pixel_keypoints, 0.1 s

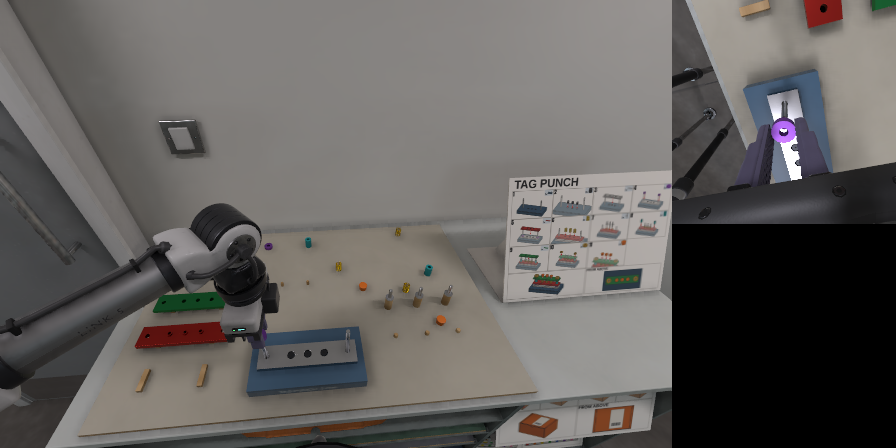R -133 189 480, 1 78 62, -8 -62 78, 23. Base. Head -5 39. Camera 1460, 0 -78 -63

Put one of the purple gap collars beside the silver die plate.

R409599510423672528424656491
